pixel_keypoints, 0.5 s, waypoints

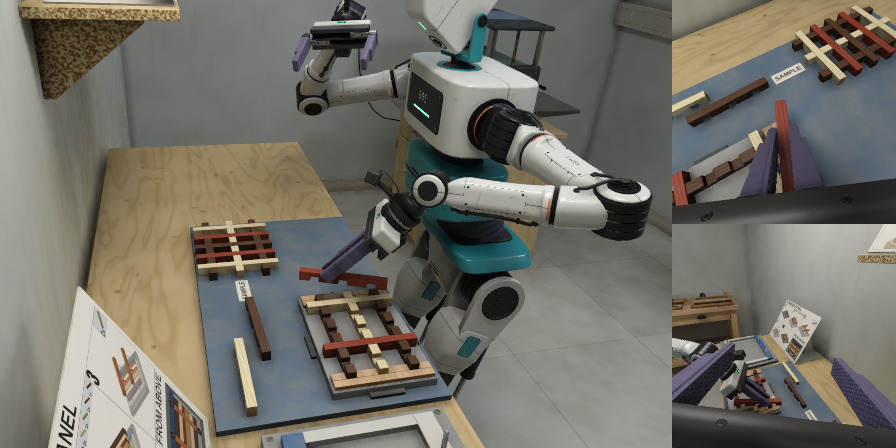R -12 -326 1219, -18 64 -75, -98 -3 20, 128. L -12 91 1157, -70 59 40, 12 -45 88, 15. Base. Camera 706, 6 -89 -46

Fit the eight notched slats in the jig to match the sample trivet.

R503223500 L551532472504594447506604458 B500500500
